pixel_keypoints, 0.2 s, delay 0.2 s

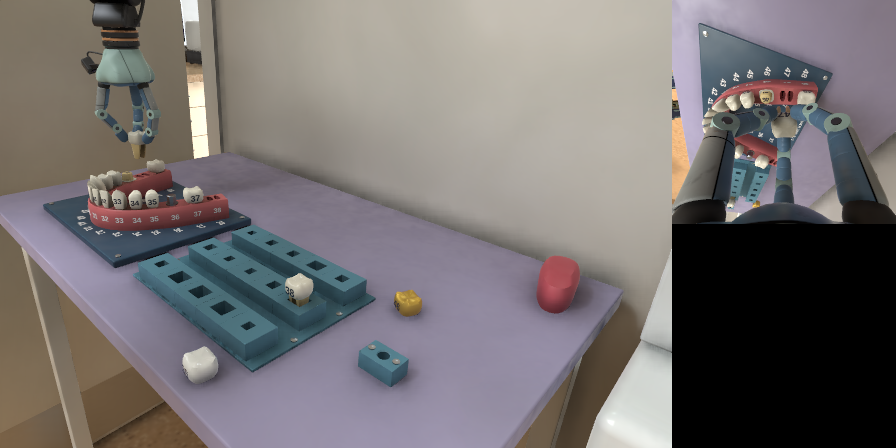R -375 -168 872, -3 92 40, 82 -21 54, 27, tips 0 -17 146, 16 8 147, -26 15 147. Base. Camera 335, 4 -92 -40

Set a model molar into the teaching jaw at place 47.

R289263507289365512308362502t500503499i495499498m507496498 B500500500
